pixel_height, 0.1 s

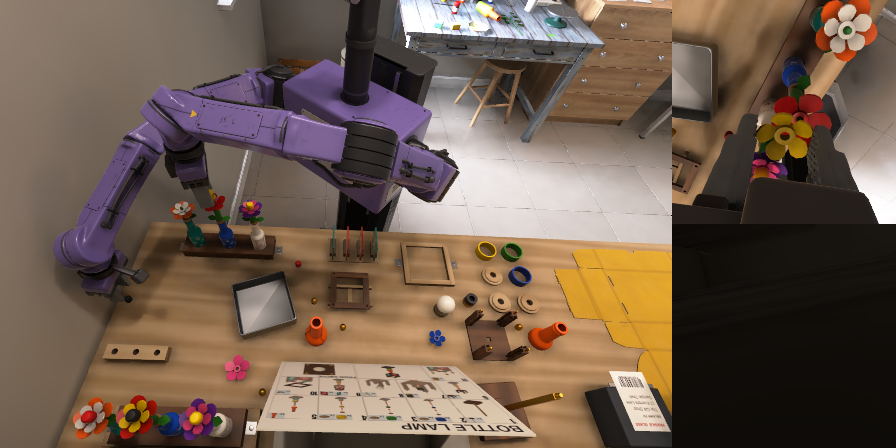R -488 771 329, -16 99 0, 2 0 100, 31. L -260 568 474, 0 100 0, -29 0 96, 40. Base. Camera 833, 4 81 58, 100 -5 0

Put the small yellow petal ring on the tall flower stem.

R119289062 L207191256500500500498 B500500500
